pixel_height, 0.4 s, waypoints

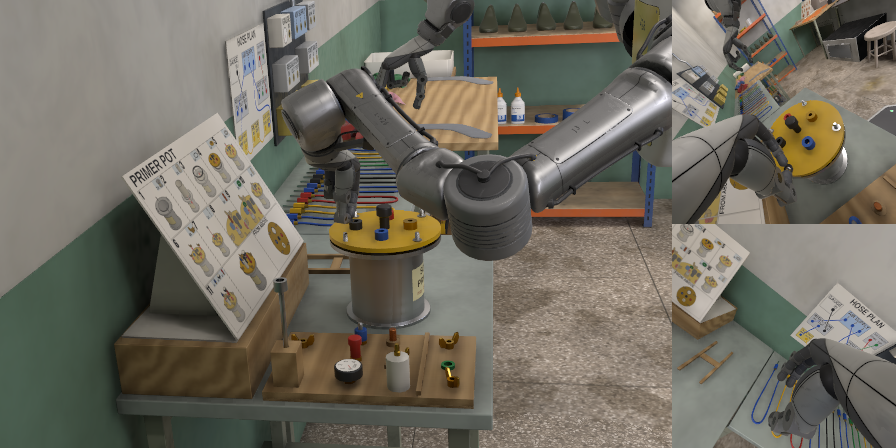R 122 384 1841, 0 100 0, -99 0 16, 44, tips 14 20 134, 26 81 135, 7 81 136, -11 44 71. L -10 472 1347, 0 100 0, -25 0 -97, 0, tips 18 -39 123, 19 -63 124, 7 -47 73, -11 -45 64. Base. Camera 687, -2 34 94, 100 6 0

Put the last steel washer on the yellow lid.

R401102302500500500501t500500500i500500500m500500500r500500500 L340217206500500501500t500496499i501503498m500500500r500500499 B500500500
